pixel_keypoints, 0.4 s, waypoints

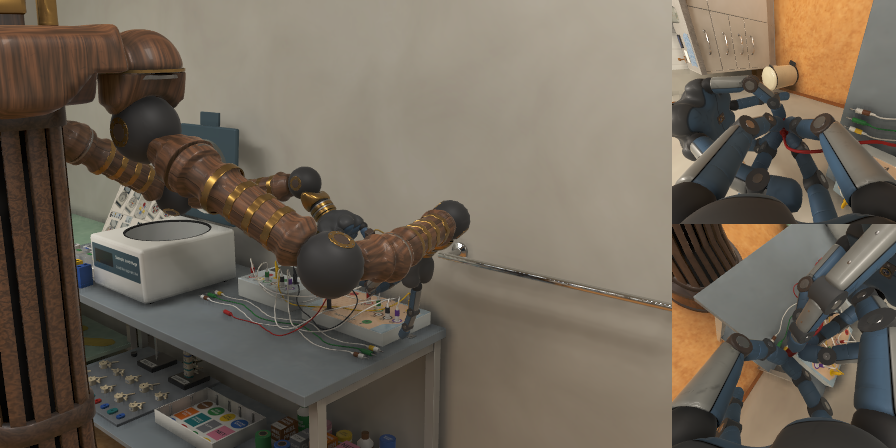R 93 154 1673, -51 58 64, 69 -18 70, 0, tips 0 -7 163, 116 0 176, 0 8 164, -116 0 177. L 74 124 1685, 53 79 -30, -84 54 -5, 6, tips 0 13 178, 12 0 179, 0 -13 178, -13 0 179. Base. Camera 755, -1 -97 -24

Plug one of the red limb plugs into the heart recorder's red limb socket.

R568556500t500511491i500500500m500483486r500500500 L503516500527581500534574500t500464471i451501453m500548454r550500452 B500500500
